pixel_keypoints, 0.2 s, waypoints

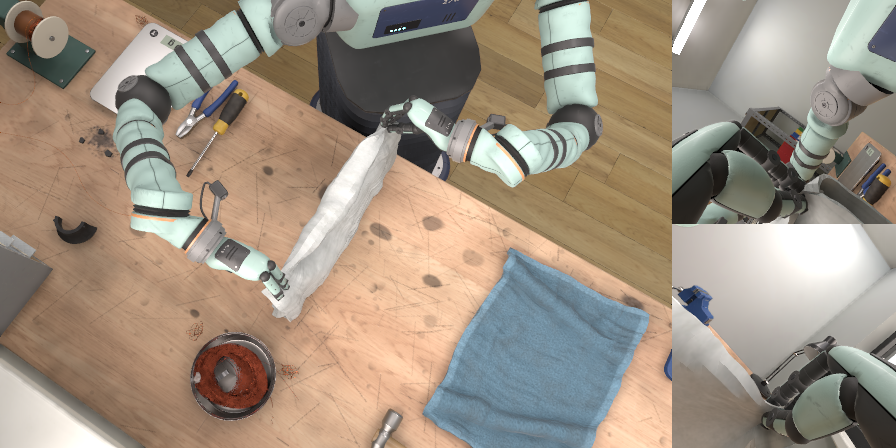R -82 93 813, 45 56 70, 71 25 -66, 0, tips 13 31 105, 19 41 105, 2 38 105. L 86 -166 890, -65 0 76, 62 58 53, 0, tips 10 -26 106, 19 -36 103, 7 -40 106. Camera 1040, 0 -29 -96

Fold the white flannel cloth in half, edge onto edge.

R383513491427576492435583492t501520491i498486493m502494496 L600312492544338492537325492t505475491i498506496m497508495
